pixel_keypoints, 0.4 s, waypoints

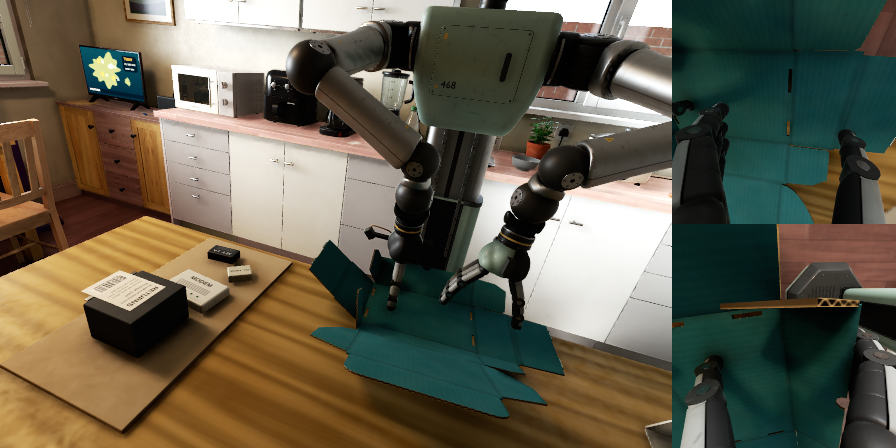R 150 139 837, -5 85 53, 32 -49 81, 126, tips 0 -81 142, 23 77 145, 0 78 145, -23 78 144. L 297 170 714, -26 89 36, 91 35 -21, 126, tips 0 74 146, 23 -70 148, 0 -73 147, -23 -74 147. Base. Camera 1313, 9 -90 -43

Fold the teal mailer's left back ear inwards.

R567527502555616508565561499t500510504i500496502m500496502r500496502 L710553417695649459632586417t500502499i500496499m500500500r500500500 B500500500
